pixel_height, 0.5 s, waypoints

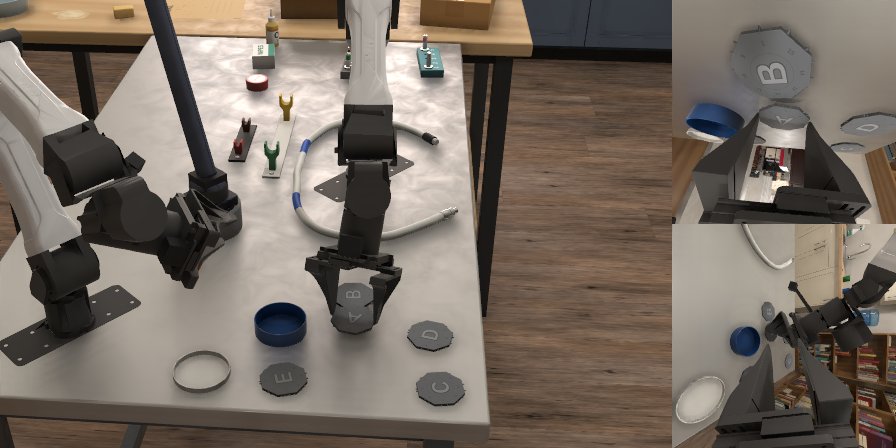R -154 670 1024, 79 48 39, 47 -87 14, 36. L 23 817 1032, -17 87 -46, 94 1 -33, 62. Camera 838, 0 54 84, 100 1 0

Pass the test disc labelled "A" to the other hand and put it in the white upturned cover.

R236220163493483497500 L335255109480525511496
